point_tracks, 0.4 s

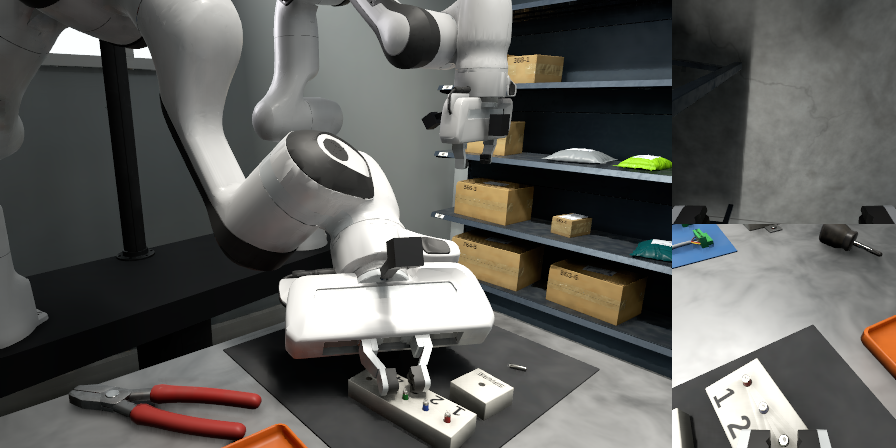R 59 136 416, 14 71 -69, -99 4 -16, 14. L 251 -117 853, 0 97 26, 68 -19 71, 80. Camera 270, 0 -97 -26
0: (374.9, 270.5, 0.499)
1: (419.8, 374.9, 0.419)
2: (382.9, 378.4, 0.414)
10: (478.6, 89.8, 0.822)
11: (485.7, 156.1, 0.889)
12: (459.8, 161.0, 0.818)

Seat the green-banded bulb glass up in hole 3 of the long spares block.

0: (377.6, 267.6, 0.498)
1: (420.1, 372.6, 0.419)
2: (382.8, 375.5, 0.414)
10: (478.7, 89.8, 0.822)
11: (485.7, 156.1, 0.889)
12: (459.9, 161.0, 0.818)
